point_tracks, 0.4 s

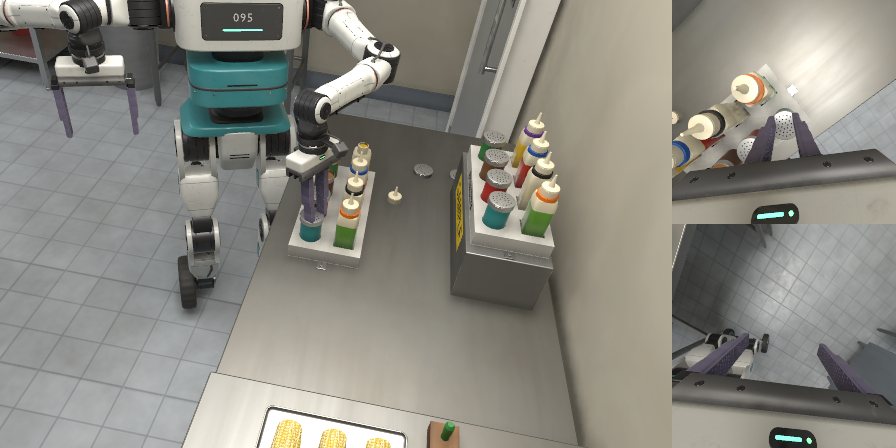R -526 -215 1254, -11 75 66, -96 9 -26, 128. L -47 -27 1275, 1 81 59, -63 46 -62, 32. Base. Camera 1780, 11 -75 -66
0: (92.3, 79.3, 1.176)
1: (136.4, 126.4, 1.274)
2: (66.2, 129.6, 1.235)
10: (313.2, 165.7, 1.205)
11: (307.2, 216.3, 1.259)
12: (322.0, 206.3, 1.291)
base: (0.000, 0.000, 0.000)

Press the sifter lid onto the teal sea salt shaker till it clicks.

0: (92.4, 80.1, 1.175)
1: (136.5, 127.1, 1.273)
2: (66.3, 130.3, 1.234)
10: (313.9, 162.4, 1.199)
11: (307.8, 213.2, 1.253)
12: (322.7, 203.2, 1.286)
